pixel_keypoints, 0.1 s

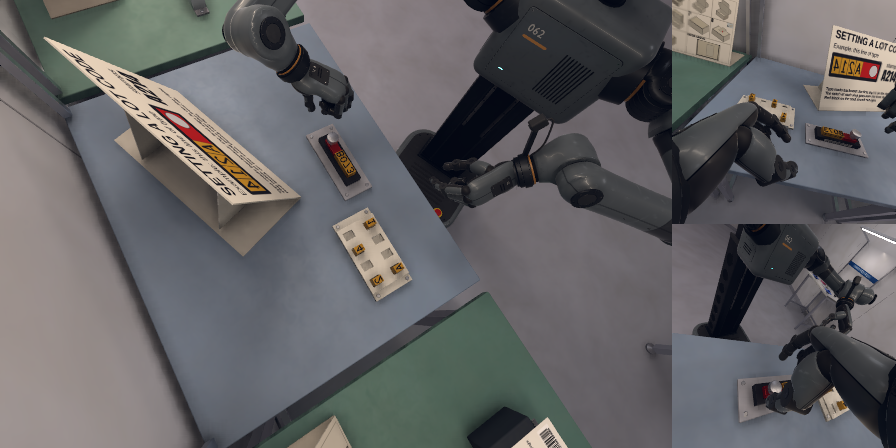R -17 -254 684, -2 27 96, 99 11 -1, 36, tips 17 11 124, 27 82 125, 6 43 75, -13 40 66. L 232 -106 679, -60 -32 74, 60 -78 15, 17, tips 16 -23 123, 26 -70 125, 6 -44 75, -13 -40 66. Base. Camera 715, 11 -28 -95

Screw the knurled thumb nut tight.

R482243485474305492501313483t500500500i500500500m500500500r500500500 L659446500611415501600438499t500500500i500500500m500500500r500500500
